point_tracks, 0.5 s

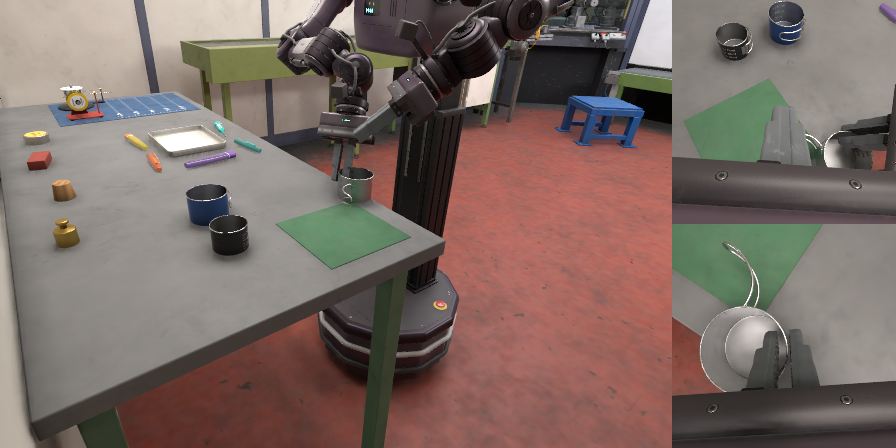R 9 -98 841, -16 99 0, -96 -15 22, 10. L 44 -151 691, -79 55 29, -1 -49 87, 0. Camera 364, 3 -87 -48
0: (348.7, 116.0, 0.842)
1: (346.4, 175.6, 0.838)
2: (332.2, 173.7, 0.845)
10: (422.6, 85.7, 0.656)
11: (360.9, 130.4, 0.699)
12: (361.7, 133.9, 0.682)

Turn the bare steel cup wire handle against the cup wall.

0: (345.5, 113.3, 0.837)
1: (341.7, 172.9, 0.834)
2: (331.9, 171.7, 0.838)
10: (419.6, 88.7, 0.660)
11: (358.5, 132.9, 0.703)
12: (359.2, 136.5, 0.686)
